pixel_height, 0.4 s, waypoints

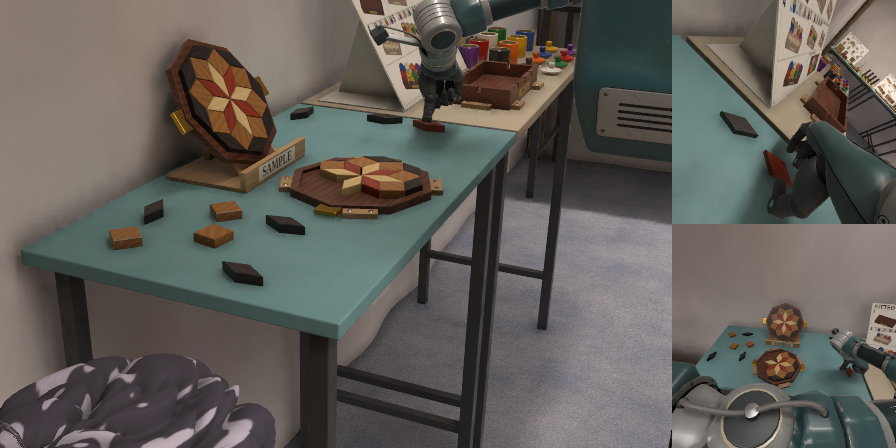R 179 461 1590, 0 100 0, 22 0 98, 24, tips 17 20 106, 16 74 107, 7 44 74, -10 40 66, -21 39 60. Base. Camera 479, 0 39 92, 100 -1 0

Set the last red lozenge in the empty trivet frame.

R428125006500500500492t501505500i501492500m500500500r500500500l501500499 B499500500
